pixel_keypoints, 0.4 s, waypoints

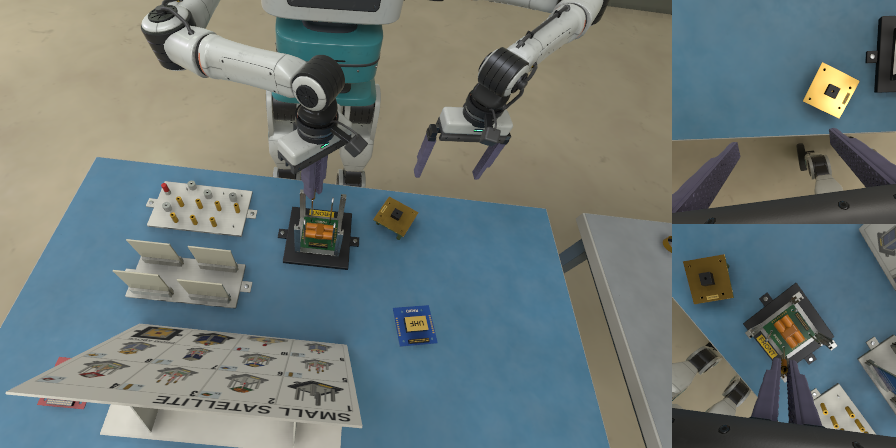R -47 -72 738, -9 51 86, -76 52 -39, 10. L 255 -120 813, -8 51 86, -100 -2 -8, 128. Base. Camera 1603, 8 -51 -86

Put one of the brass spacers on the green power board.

R477413564480462552473470558 L631363500 B500500500
